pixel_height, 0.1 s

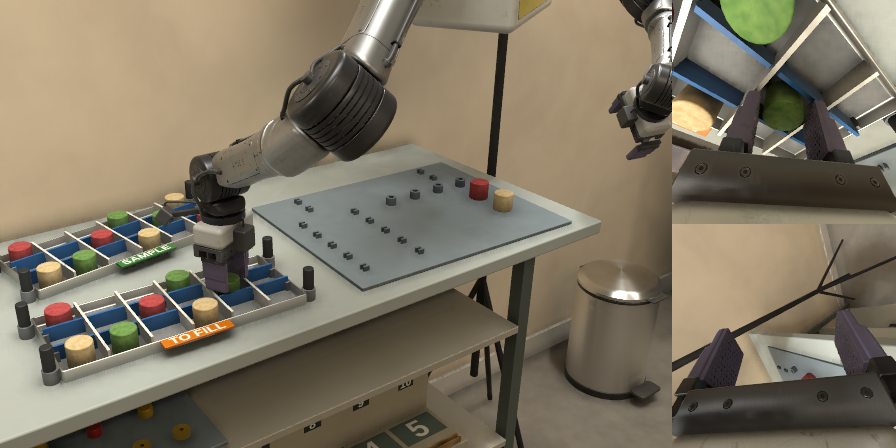R 585 485 1508, -7 69 72, 23 71 -67, 94. L -176 601 1114, 0 100 0, 45 0 89, 46. Base. Camera 644, 0 42 91, 100 0 0

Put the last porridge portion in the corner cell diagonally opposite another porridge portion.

R628130159 L230264061500500500500
